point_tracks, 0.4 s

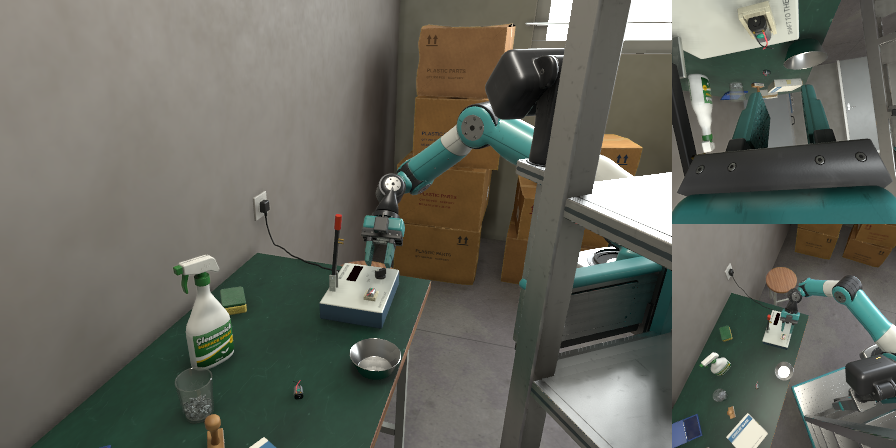R 101 86 1130, -20 91 -35, 95 10 -28, 36. Camera 1355, -1 -92 -39
0: (385.3, 213.6, 1.172)
1: (365.8, 257.8, 1.137)
2: (388.9, 260.7, 1.122)

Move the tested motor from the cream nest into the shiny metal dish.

0: (378.3, 231.1, 1.179)
1: (358.3, 275.5, 1.146)
2: (380.9, 278.7, 1.129)
